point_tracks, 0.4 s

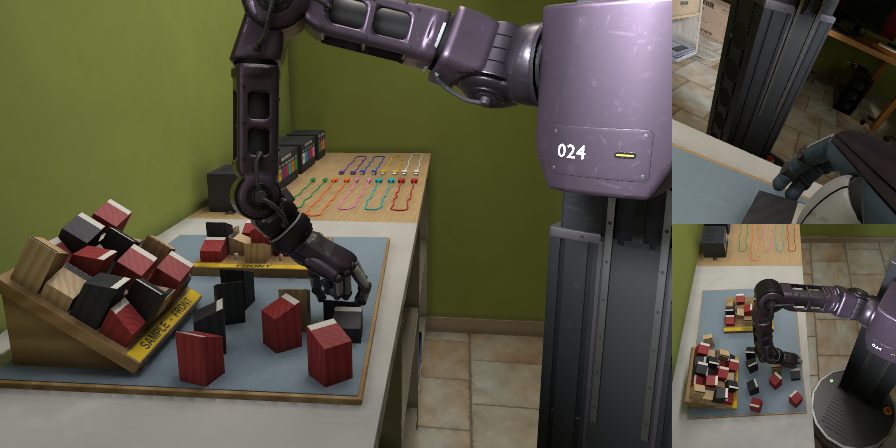R 5 108 948, 11 84 53, 95 5 -29, 42, tips 13 12 105, 20 67 105, 6 67 105, -9 34 56, -18 33 50. Base. Camera 393, -2 -97 -25
0: (329.0, 228.3, 0.885)
1: (318.7, 294.1, 0.958)
2: (358.8, 297.7, 0.939)
3: (0.013, 0.012, 0.105)
4: (0.020, 0.067, 0.105)
5: (0.006, 0.067, 0.105)
6: (-0.009, 0.034, 0.056)
7: (-0.018, 0.033, 0.050)
base: (0.000, 0.000, 0.000)

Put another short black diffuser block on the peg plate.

0: (329.3, 236.8, 0.888)
1: (325.1, 302.5, 0.957)
2: (352.3, 305.1, 0.945)
3: (0.013, 0.016, 0.104)
4: (0.020, 0.060, 0.105)
5: (0.006, 0.060, 0.105)
6: (-0.009, 0.034, 0.055)
7: (-0.017, 0.033, 0.049)
